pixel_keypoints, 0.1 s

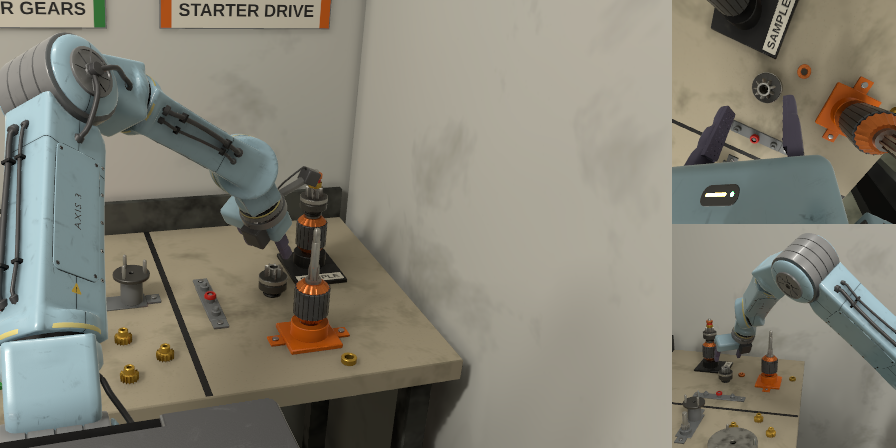R -83 40 1327, 23 62 75, 82 29 -49, 60. Camera 688, 8 -91 -41

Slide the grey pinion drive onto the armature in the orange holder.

R421486513
